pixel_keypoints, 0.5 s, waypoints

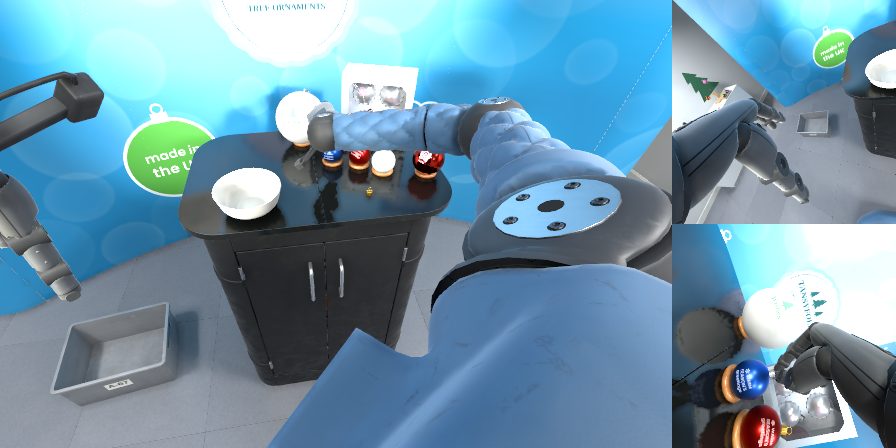R -8 -231 854, 39 11 92, -47 -83 30, 0, tips 16 42 122, 24 51 125, 6 45 63, -14 43 56. L -281 30 312, 0 72 69, 81 41 -42, 96, tips 17 13 122, 29 -106 124, 6 -107 125, -18 -107 121. Head -54 44. Camera 1472, 0 -72 -70

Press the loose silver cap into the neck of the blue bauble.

R475339505498372505494363505t504507498i499491496m500500500r500499500 L116377503
